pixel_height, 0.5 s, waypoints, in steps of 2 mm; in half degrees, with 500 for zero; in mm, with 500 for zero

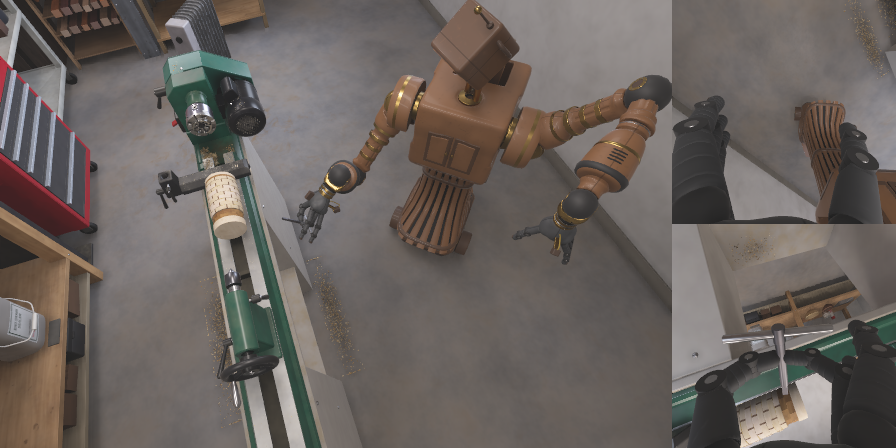R -205 1173 678, -65 60 -47, 37 -29 -88, 3, tips 0 -14 129, 23 78 145, 0 7 131, -23 79 145. L 564 1066 513, 0 100 0, -89 0 45, 126, tips 0 76 145, 23 -74 147, 0 -74 147, -23 -74 147. Camera 1682, -6 87 50, 100 6 0

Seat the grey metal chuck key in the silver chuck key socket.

R280203308446537512497t500509494i500500500m500485490r500500500 L541244308
